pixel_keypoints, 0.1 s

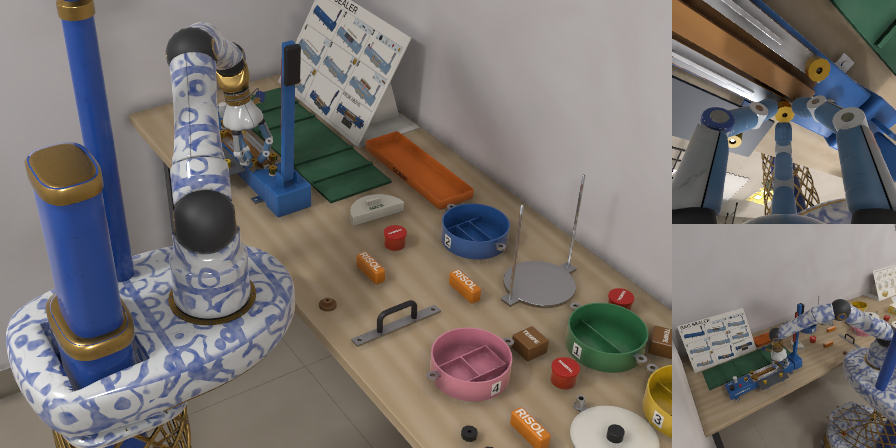R -195 -153 2241, 16 83 53, 58 35 -73, 17, tips 0 -16 147, 15 9 147, -15 8 146. Base. Camera 1245, 0 -82 -58

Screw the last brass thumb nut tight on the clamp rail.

R405333500408400499424403501t500497500i503501500m499502500 B500500500
